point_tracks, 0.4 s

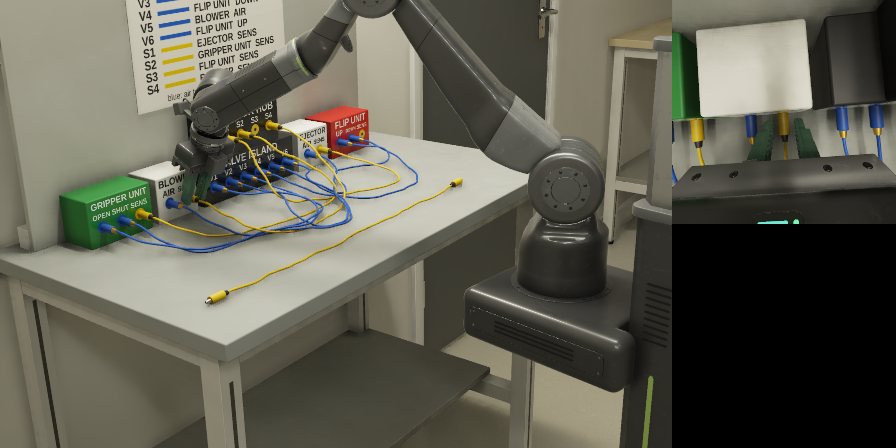R -272 -55 1757, -28 78 55, 63 -29 72, 26. Base. Camera 589, -4 -94 -35
0: (205.6, 141.8, 1.691)
1: (183.8, 197.3, 1.740)
2: (201.8, 190.9, 1.774)
base: (0.000, 0.000, 0.000)

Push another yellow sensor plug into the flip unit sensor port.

0: (214.7, 116.7, 1.654)
1: (192.5, 174.0, 1.705)
2: (211.1, 168.0, 1.737)
